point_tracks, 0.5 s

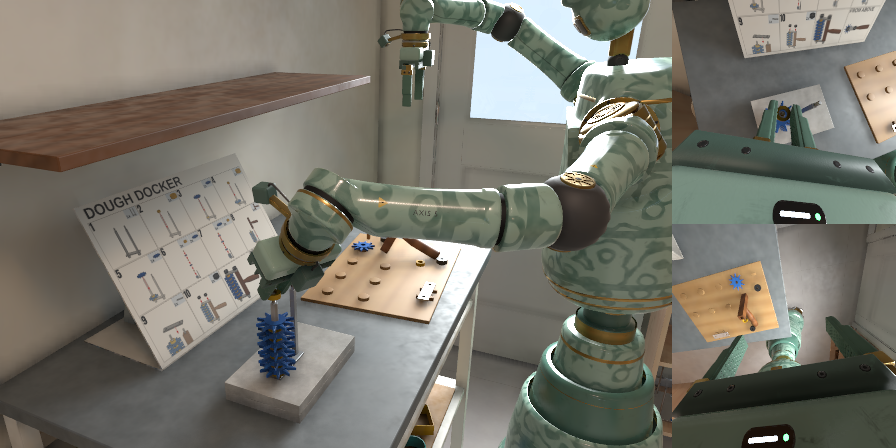R 190 -311 1337, 1 93 36, 36 -34 87, 110. L -91 93 786, -39 54 74, 79 -22 57, 19. Base. Camera 552, -1 -93 -36
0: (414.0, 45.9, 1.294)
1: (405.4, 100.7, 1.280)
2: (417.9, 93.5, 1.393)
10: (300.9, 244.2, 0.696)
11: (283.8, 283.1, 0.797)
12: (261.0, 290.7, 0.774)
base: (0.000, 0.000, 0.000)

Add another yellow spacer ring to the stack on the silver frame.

0: (414.0, 45.9, 1.294)
1: (405.4, 100.7, 1.280)
2: (418.0, 93.5, 1.393)
10: (301.3, 254.0, 0.701)
11: (282.0, 292.2, 0.799)
12: (264.0, 298.4, 0.782)
